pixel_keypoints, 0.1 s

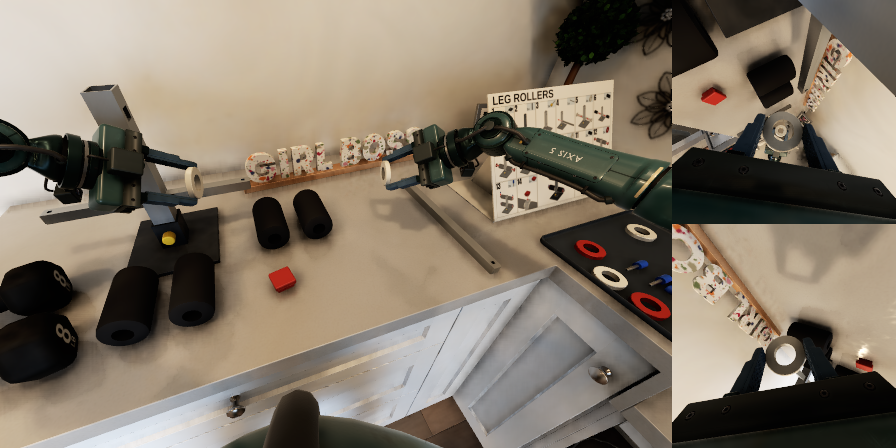R 120 -113 603, -73 19 66, 10 98 -17, 53. L -249 -68 461, 61 7 79, -9 -98 16, 52. Base. Head -7 40. Camera 442, 0 -77 -64

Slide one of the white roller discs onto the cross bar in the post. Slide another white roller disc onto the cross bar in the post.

R607393499551402498556443501 L260413499352412497352465501 B493530537
